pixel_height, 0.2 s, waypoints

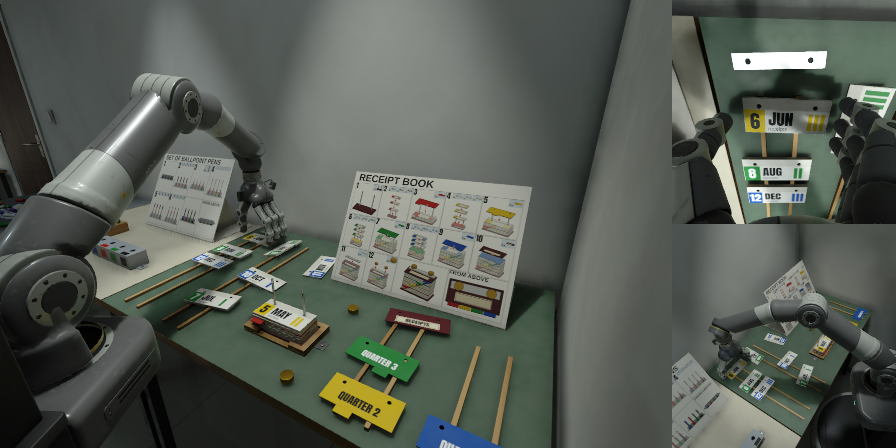R -274 406 1047, 1 100 -1, 83 -1 -56, 135, tips 0 -80 176, 30 78 178, 0 78 178, -30 78 178. Base. Camera 449, -1 35 94, 100 3 0

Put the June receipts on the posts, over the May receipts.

R258234030500499500501t500500500i500500500m500500500r500500500 B500500500
